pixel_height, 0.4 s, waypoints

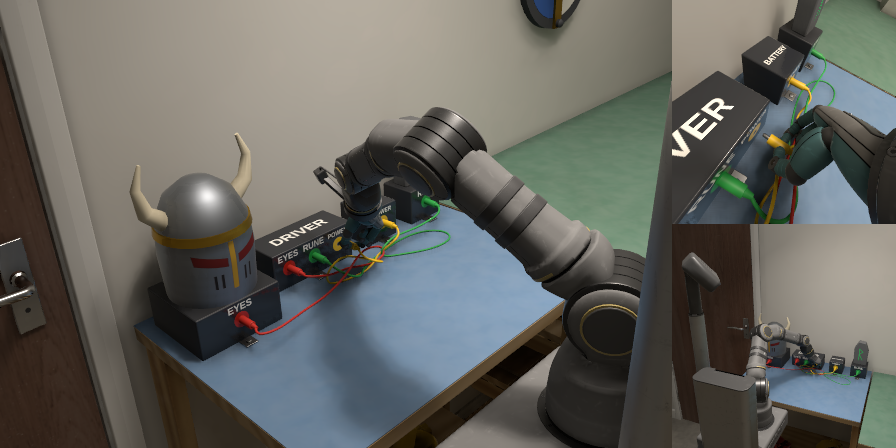R -12 613 1140, -46 88 8, 70 31 64, 1, tips 16 28 90, 15 47 92, 6 38 52. Base. Camera 655, -3 44 90, 100 7 0

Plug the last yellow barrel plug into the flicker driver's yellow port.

R351252035496499496499t503523485i506477482m500499501 B500500500
